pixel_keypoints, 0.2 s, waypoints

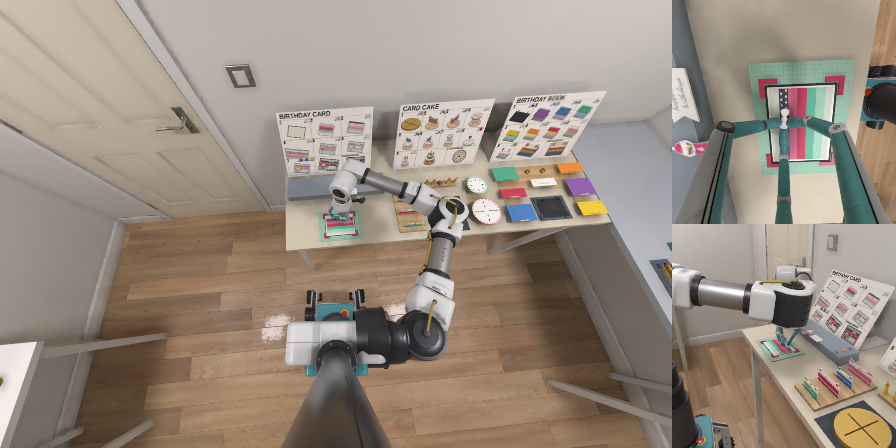R 24 -29 1046, 0 36 93, -46 83 -32, 9, tips 0 -11 199, 9 6 199, -9 5 200. Base. Camera 984, 0 -36 -93

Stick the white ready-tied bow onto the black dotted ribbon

R505473498504488496504491500t500503499i496497498m505497498 B500501500
